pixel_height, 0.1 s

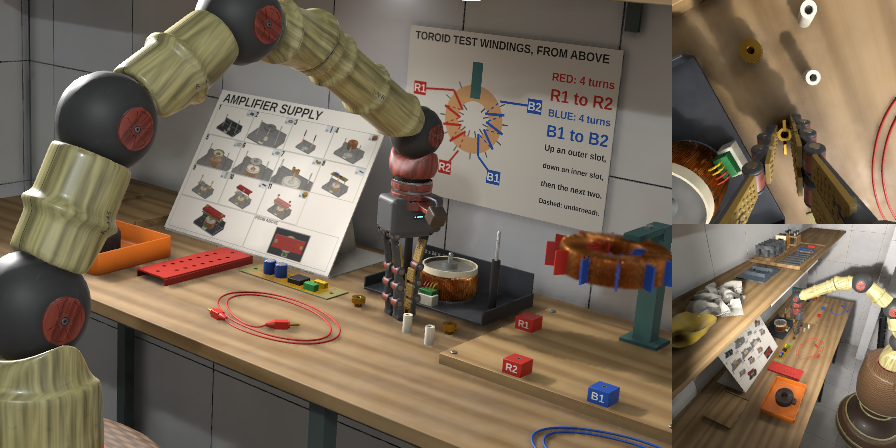R 138 565 1685, 0 100 0, -88 0 -47, 15. Base. Camera 585, 1 25 97, 100 -6 0

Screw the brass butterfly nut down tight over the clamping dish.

R401302022500499500493 B500500500
